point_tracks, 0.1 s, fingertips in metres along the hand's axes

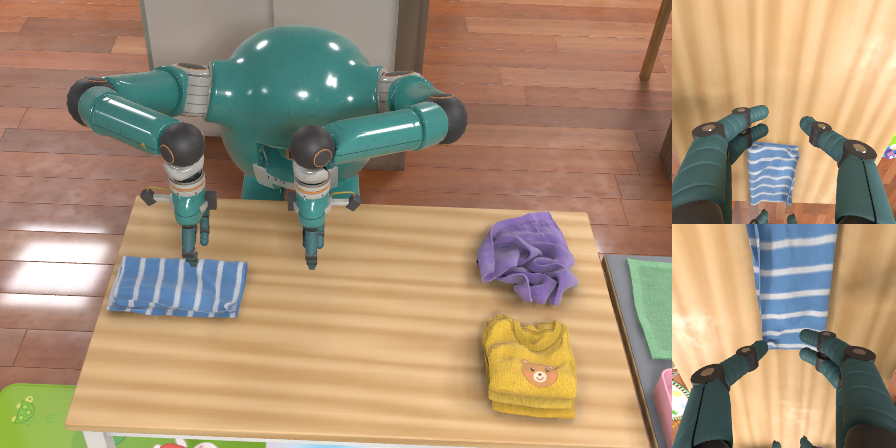R -253 44 1533, -2 73 68, 3 -68 73, 34, tips 0 -26 145, 12 25 147, -12 25 147. L -42 49 1530, -1 74 68, -2 68 -74, 34, tips 0 26 146, 12 -25 147, -12 -25 146. Base. Camera 1993, 2 -73 -68
0: (188.3, 197.1, 1.451)
1: (192.2, 258.0, 1.513)
2: (196.9, 236.8, 1.553)
3 thumb: (0.000, -0.026, 0.145)
4 index: (0.012, 0.025, 0.147)
5 middle: (-0.012, 0.025, 0.147)
10: (311.4, 199.7, 1.449)
11: (311.1, 260.9, 1.510)
12: (312.3, 239.8, 1.550)
13 thumb: (0.000, 0.026, 0.146)
14 index: (0.012, -0.025, 0.147)
15 middle: (-0.012, -0.025, 0.146)
base: (0.000, 0.000, 0.000)

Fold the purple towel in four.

0: (188.1, 197.1, 1.451)
1: (192.0, 258.1, 1.513)
2: (196.7, 236.8, 1.553)
3 thumb: (0.000, -0.027, 0.146)
4 index: (0.012, 0.026, 0.147)
10: (311.1, 199.6, 1.449)
11: (310.8, 260.9, 1.510)
12: (312.0, 239.6, 1.550)
13 thumb: (0.000, 0.027, 0.146)
14 index: (0.012, -0.025, 0.146)
base: (-0.001, 0.032, 0.000)
